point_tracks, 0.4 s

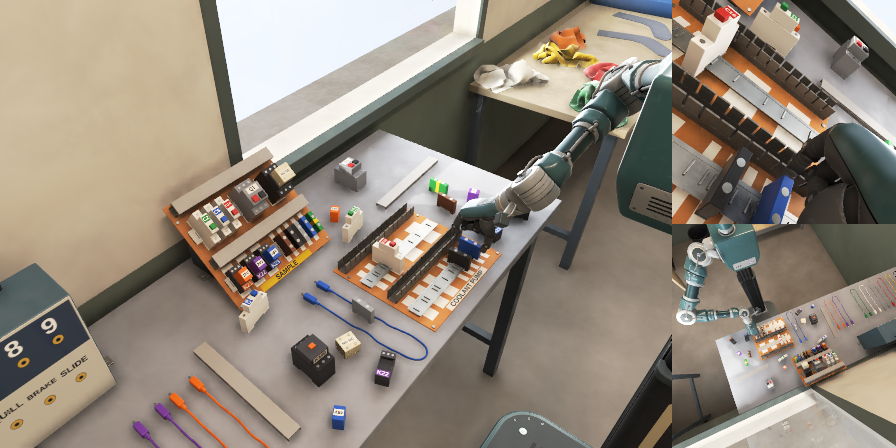R 316 42 1226, 1 76 65, -77 -41 49, 32, tips 15 14 124, 15 78 125, 6 45 63, -10 42 56, -22 42 51. Base. Camera 883, -3 -76 -65
0: (478.0, 200.5, 1.147)
1: (479.7, 245.5, 1.213)
2: (459.8, 236.1, 1.238)
3: (0.015, 0.014, 0.124)
4: (0.015, 0.078, 0.125)
5: (0.006, 0.045, 0.063)
6: (-0.010, 0.042, 0.056)
7: (-0.022, 0.042, 0.051)
base: (0.000, 0.000, 0.000)

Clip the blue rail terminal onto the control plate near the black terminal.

0: (478.1, 200.9, 1.149)
1: (479.5, 245.6, 1.215)
2: (460.2, 236.5, 1.239)
4: (0.015, 0.078, 0.126)
6: (-0.011, 0.043, 0.056)
